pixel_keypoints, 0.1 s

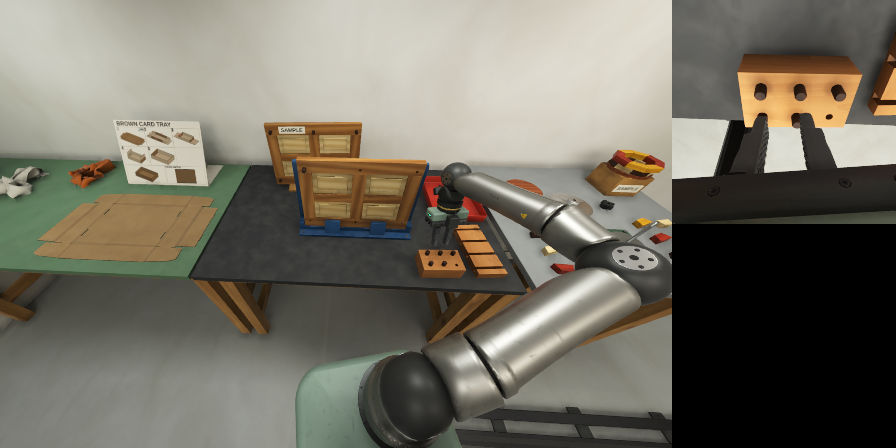R 346 57 744, 4 85 52, 99 -9 7, 29. Base. Head -9 47. Camera 705, 0 -68 -73

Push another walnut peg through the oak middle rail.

R610471533598523509612521510 B500500500
